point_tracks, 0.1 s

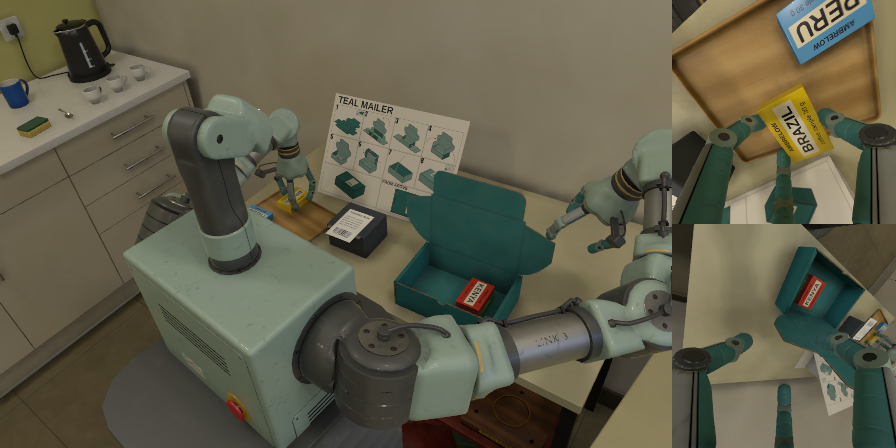R 458 12 1020, -22 49 84, -71 -67 21, 80, tips 0 -48 147, 42 24 147, -42 24 147. L -109 -74 1512, 11 77 63, -78 -33 54, 59, tips 0 50 146, 27 -16 152, -27 -16 152. Base. Camera 951, -11 -77 -63
0: (613.6, 195.8, 0.919)
1: (593.7, 246.9, 1.009)
2: (551.7, 211.9, 1.030)
3: (0.000, -0.048, 0.147)
4: (0.042, 0.024, 0.147)
5: (-0.042, 0.024, 0.147)
10: (290.0, 161.6, 1.437)
11: (286.6, 192.9, 1.534)
12: (307.1, 201.3, 1.491)
13: (0.000, 0.050, 0.146)
14: (0.027, -0.016, 0.152)
15: (-0.027, -0.016, 0.152)
base: (0.000, 0.000, 0.000)

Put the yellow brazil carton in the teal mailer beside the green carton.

0: (613.8, 195.9, 0.918)
1: (593.7, 247.0, 1.009)
2: (551.8, 211.9, 1.029)
3: (0.000, -0.048, 0.146)
5: (-0.042, 0.025, 0.147)
10: (299.3, 152.1, 1.368)
11: (297.2, 186.1, 1.461)
12: (314.9, 193.0, 1.426)
13: (0.000, 0.044, 0.146)
14: (0.026, -0.012, 0.151)
15: (-0.026, -0.012, 0.151)
